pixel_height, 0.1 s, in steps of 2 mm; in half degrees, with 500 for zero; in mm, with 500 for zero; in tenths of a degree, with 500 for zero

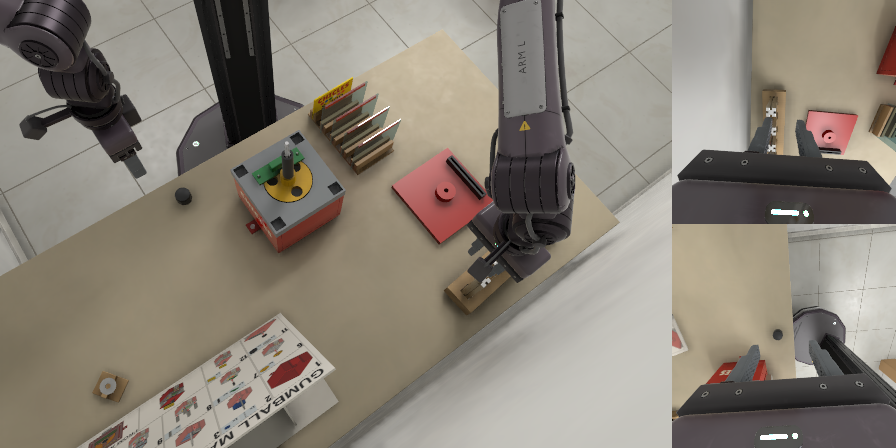R -293 781 412, 0 100 0, -58 1 82, 70. L 295 786 242, -1 100 0, -61 -1 79, 34. Base. Camera 1783, 6 93 35, 100 -7 0

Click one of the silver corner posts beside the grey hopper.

R126151501500500500500 L495270489500496500500 B500500500
